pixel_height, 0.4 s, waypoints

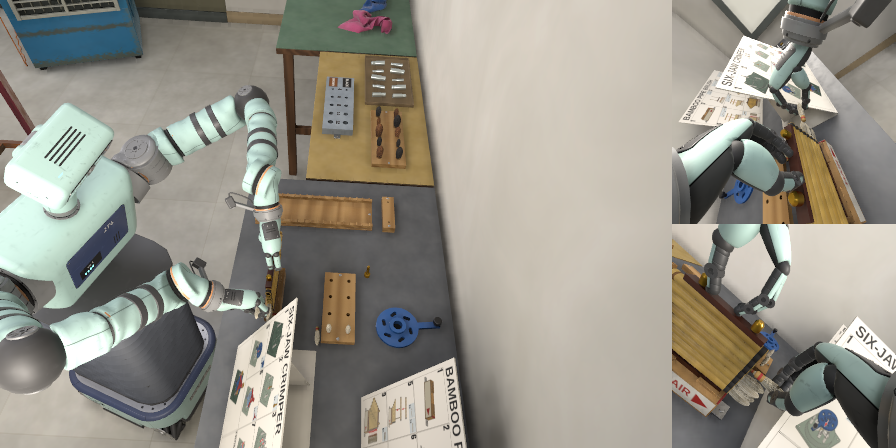R -138 928 478, 26 96 8, 96 -26 -6, 7, tips 13 28 104, 18 48 106, 3 47 105. L -114 890 593, -2 100 5, -31 -6 95, 22, tips 13 -22 105, 18 -56 105, 4 -57 105. Base. Camera 1063, 4 78 62, 100 -5 0

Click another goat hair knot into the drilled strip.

R265315114500497495493t501512496i499491497m500496498 L270261164502500500507t500501500i501485502m500500500 B500500500
